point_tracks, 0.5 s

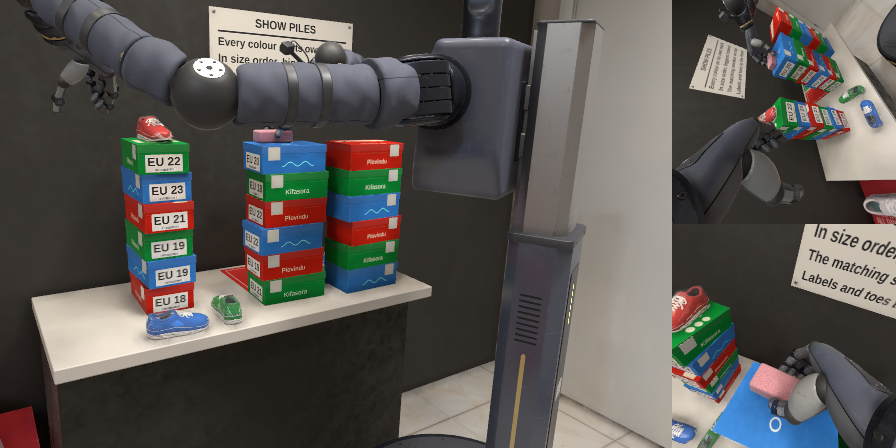R -150 -223 1308, -37 93 -1, -54 -20 82, 38, tips 16 21 124, 21 74 125, 5 74 125, -13 73 121, -28 74 109. L -447 -205 949, -44 76 47, -56 18 -81, 68, tips 15 -5 124, 21 -88 125, 4 -88 125, -13 -88 121, -27 -90 109. Base. Camera 508, 4 -97 -23
0: (291.1, 85.1, 1.309)
1: (278.4, 131.8, 1.284)
2: (267.8, 130.3, 1.332)
3: (0.016, 0.021, 0.124)
4: (0.021, 0.074, 0.125)
5: (0.005, 0.074, 0.125)
6: (-0.013, 0.073, 0.121)
7: (-0.028, 0.074, 0.109)
10: (96.6, 43.6, 0.892)
11: (56.3, 106.4, 0.914)
12: (103.4, 106.3, 0.985)
13: (0.015, -0.005, 0.124)
14: (0.021, -0.088, 0.125)
15: (0.004, -0.088, 0.125)
16: (-0.013, -0.088, 0.121)
17: (-0.027, -0.090, 0.109)
base: (0.000, 0.000, 0.000)

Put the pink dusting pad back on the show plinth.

0: (278.7, 85.6, 1.293)
1: (264.1, 132.7, 1.274)
2: (256.5, 131.5, 1.310)
3: (0.015, 0.033, 0.122)
4: (0.021, 0.067, 0.124)
5: (0.005, 0.071, 0.124)
6: (-0.012, 0.071, 0.121)
10: (97.0, 43.7, 0.894)
11: (56.7, 106.4, 0.915)
12: (103.9, 106.3, 0.986)
14: (0.021, -0.089, 0.125)
15: (0.004, -0.089, 0.125)
16: (-0.013, -0.089, 0.121)
17: (-0.028, -0.091, 0.109)
